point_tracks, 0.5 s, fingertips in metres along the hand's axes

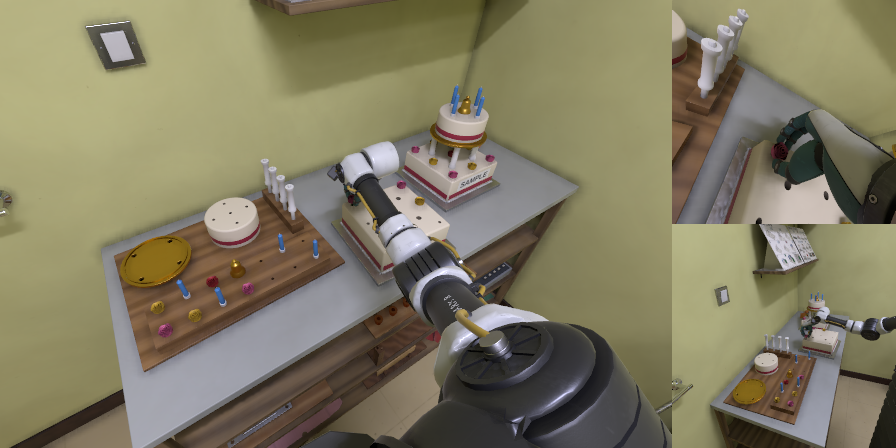R 50 -74 929, 0 69 72, -31 -69 66, 20, tips 15 30 124, 23 67 125, 6 63 126, -10 43 56, -22 42 51. Base. Head -41 44. Camera 717, 0 -72 -70
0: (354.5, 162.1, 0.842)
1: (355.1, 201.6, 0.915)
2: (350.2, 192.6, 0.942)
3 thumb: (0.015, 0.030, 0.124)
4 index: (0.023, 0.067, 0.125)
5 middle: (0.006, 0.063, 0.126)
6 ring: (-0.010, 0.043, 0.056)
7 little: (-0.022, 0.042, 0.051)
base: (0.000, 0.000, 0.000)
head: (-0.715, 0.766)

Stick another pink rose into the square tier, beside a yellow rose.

0: (354.1, 166.5, 0.851)
1: (353.8, 203.4, 0.930)
2: (350.8, 197.9, 0.946)
3 thumb: (0.014, 0.037, 0.122)
4 index: (0.023, 0.066, 0.124)
5 middle: (0.006, 0.055, 0.123)
7 little: (-0.021, 0.042, 0.051)
head: (-0.714, 0.766)
